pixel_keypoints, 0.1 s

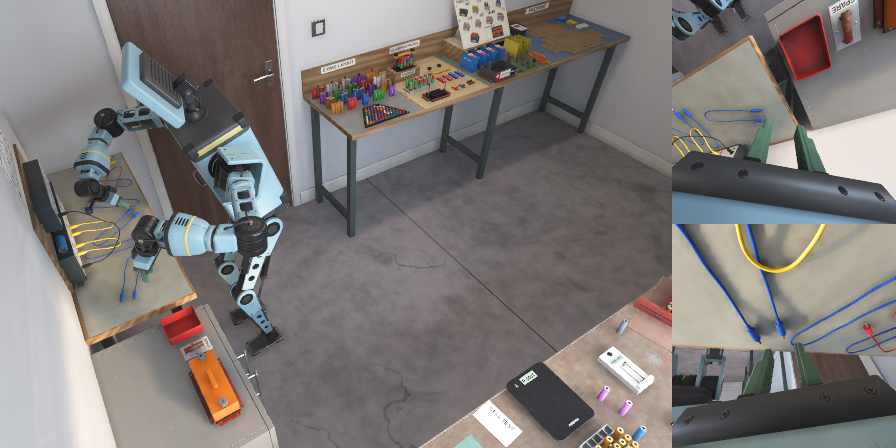R -921 -87 2135, 28 26 92, -88 -31 36, 30. L -611 163 1605, -24 69 68, -11 68 -73, 30. Base. Camera 1432, -2 -73 -68

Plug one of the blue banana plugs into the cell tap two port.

R269458504293473504285468504 L312537500 B500500500
